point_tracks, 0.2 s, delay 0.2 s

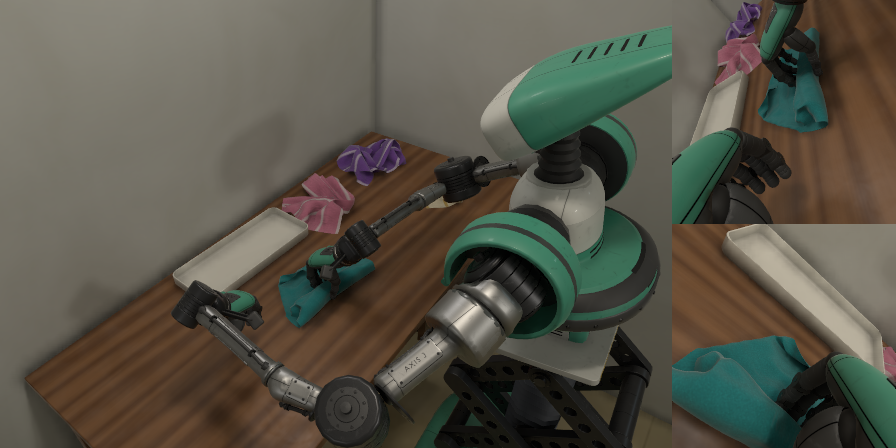R -29 154 1258, 4 78 63, -80 -35 49, 28, tips 18 19 125, 21 63 127, 4 61 127, -13 58 122, -28 55 110. L -184 225 1081, 3 77 63, -33 61 -72, 51, tips 14 -14 124, 21 -79 125, 4 -80 126, -13 -80 122, -28 -82 109. Base. Camera 1708, -4 -78 -62
0: (320.0, 250.1, 1.183)
1: (330.9, 291.7, 1.246)
2: (315.1, 283.4, 1.270)
3: (0.018, 0.019, 0.125)
4: (0.021, 0.063, 0.127)
5: (0.004, 0.061, 0.127)
6: (-0.013, 0.058, 0.122)
7: (-0.028, 0.055, 0.110)
10: (237.0, 292.4, 1.005)
11: (237.5, 346.1, 1.055)
12: (253.2, 320.0, 1.106)
13: (0.014, -0.014, 0.124)
14: (0.021, -0.079, 0.125)
15: (0.004, -0.080, 0.126)
16: (-0.013, -0.080, 0.122)
17: (-0.028, -0.082, 0.109)
base: (0.000, 0.000, 0.000)

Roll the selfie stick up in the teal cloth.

0: (324.2, 247.6, 1.166)
1: (332.9, 288.3, 1.234)
2: (321.0, 283.1, 1.249)
3: (0.018, 0.055, 0.114)
4: (0.020, 0.044, 0.120)
5: (0.005, 0.048, 0.121)
6: (-0.012, 0.054, 0.121)
7: (-0.028, 0.053, 0.110)
10: (237.1, 292.4, 1.004)
11: (237.6, 346.1, 1.055)
12: (253.3, 319.9, 1.106)
13: (0.014, -0.013, 0.124)
14: (0.021, -0.080, 0.125)
17: (-0.027, -0.082, 0.109)
